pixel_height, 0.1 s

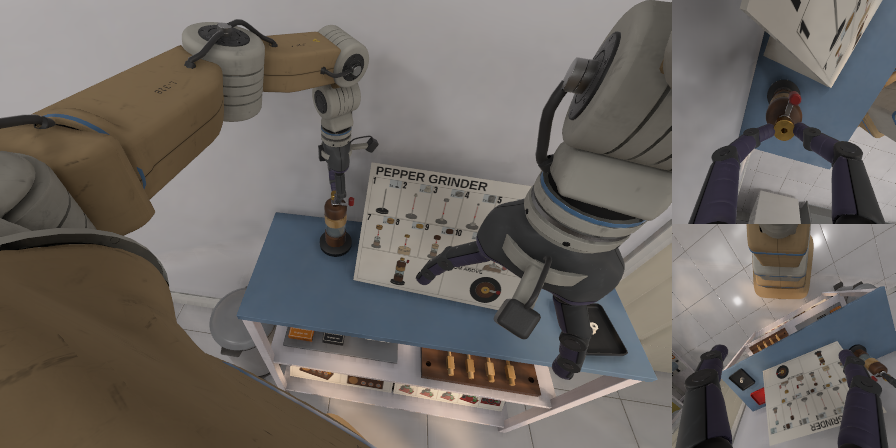R 156 307 140, 0 100 0, -75 0 66, 126, tips 0 -74 146, 0 74 147. L 0 516 540, 0 100 0, 22 0 -98, 19, tips 0 18 145, 0 -17 146. Base. Head 41 49. Camera 713, 0 76 65, 100 0 0

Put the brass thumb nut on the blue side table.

R488315406500500500500 L335191199500500500485t500486495i500521491
